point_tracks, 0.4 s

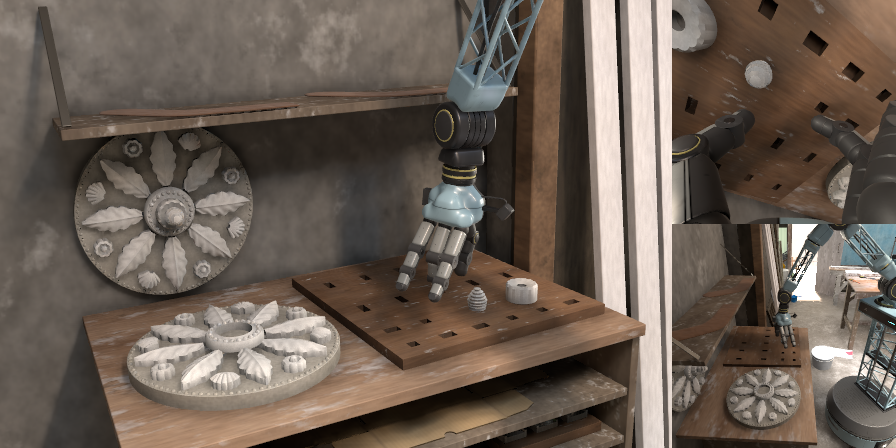R 209 91 1319, -4 95 32, -57 25 -78, 66, tips 0 -47 174, 30 119 162, 0 42 174, -30 124 157. Base. Camera 541, -5 -96 -27
0: (454.6, 210.5, 1.281)
1: (459.0, 265.7, 1.353)
2: (438.0, 279.8, 1.286)
3: (0.000, -0.047, 0.174)
4: (0.030, 0.119, 0.162)
5: (0.000, 0.042, 0.174)
6: (-0.030, 0.124, 0.157)
base: (0.000, 0.000, 0.000)

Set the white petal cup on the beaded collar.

0: (507.7, 205.0, 1.318)
1: (513.3, 260.1, 1.386)
2: (497.1, 273.6, 1.316)
3: (0.000, -0.046, 0.172)
4: (0.030, 0.125, 0.157)
5: (0.000, 0.043, 0.174)
6: (-0.030, 0.125, 0.157)
